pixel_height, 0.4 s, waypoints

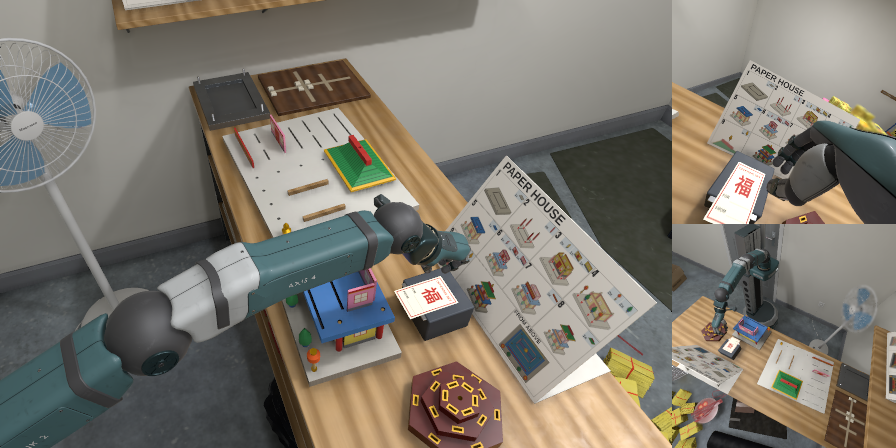R 195 705 579, -3 97 24, 98 -3 21, 16, tips 15 31 125, 24 63 125, 7 63 125. Base. Camera 928, 1 72 70, 100 -1 0

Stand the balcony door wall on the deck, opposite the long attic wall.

R435265222500500500501t500501500i500500500m500500500 B571501515
